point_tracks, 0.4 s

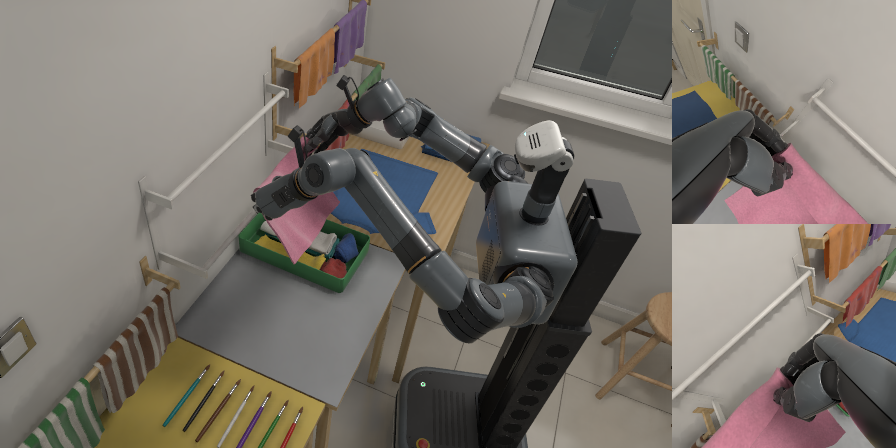R -66 -180 1313, -71 70 8, -21 -31 93, 0, tips 18 42 122, 24 56 123, 6 49 124, -13 49 121. L -141 -67 1180, -17 -10 98, 81 -58 8, 0, tips 17 -45 121, 24 -58 125, 6 -55 124, -13 -51 121. Base. Camera 1346, 7 -73 -68
0: (343.1, 109.9, 1.304)
1: (307.7, 147.3, 1.304)
2: (306.3, 145.7, 1.322)
3: (0.018, 0.042, 0.122)
4: (0.024, 0.056, 0.123)
5: (0.006, 0.049, 0.124)
6: (-0.013, 0.049, 0.121)
10: (271.6, 194.3, 1.062)
11: (272.2, 188.7, 1.181)
12: (264.5, 194.2, 1.179)
13: (0.017, -0.045, 0.121)
14: (0.024, -0.058, 0.125)
15: (0.006, -0.055, 0.124)
16: (-0.013, -0.051, 0.121)
base: (0.000, 0.000, 0.000)

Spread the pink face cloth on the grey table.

0: (342.0, 137.1, 1.352)
1: (308.8, 174.1, 1.352)
2: (307.6, 172.3, 1.371)
3: (0.022, 0.068, 0.108)
4: (0.023, 0.043, 0.117)
5: (0.006, 0.039, 0.119)
6: (-0.013, 0.050, 0.121)
10: (272.7, 224.0, 1.109)
11: (274.6, 217.0, 1.228)
12: (267.2, 222.4, 1.227)
13: (0.021, -0.069, 0.109)
14: (0.023, -0.038, 0.116)
15: (0.006, -0.048, 0.121)
